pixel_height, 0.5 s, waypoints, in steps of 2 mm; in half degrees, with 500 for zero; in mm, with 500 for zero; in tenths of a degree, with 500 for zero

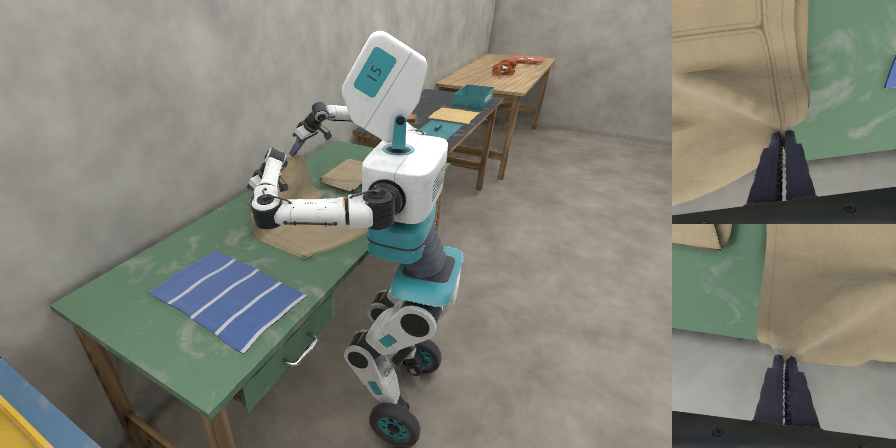R -207 689 1737, -51 80 32, -53 0 -85, 4. L -335 758 1390, -45 84 30, -54 1 -84, 5. Base. Camera 1681, -1 52 85, 100 2 0

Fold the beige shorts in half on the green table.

R304146516502500503501 L261201471504500506495 B500500500
